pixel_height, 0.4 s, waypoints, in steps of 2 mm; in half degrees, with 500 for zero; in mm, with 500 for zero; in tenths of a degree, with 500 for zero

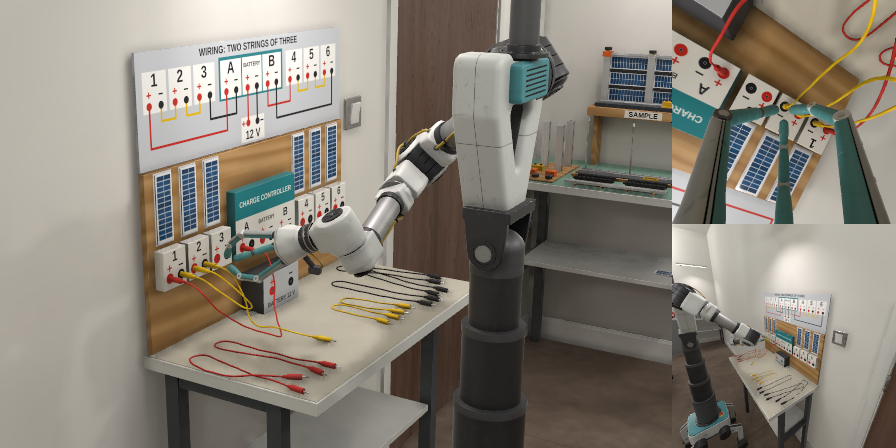R -218 647 1993, -79 38 48, -52 0 -85, 18, tips 0 -16 199, 13 9 199, -13 7 199. Base. Camera 1631, 0 27 96, 100 0 0

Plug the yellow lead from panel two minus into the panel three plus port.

R255258495460525450501t500500500i500501500m499501500 B500500500
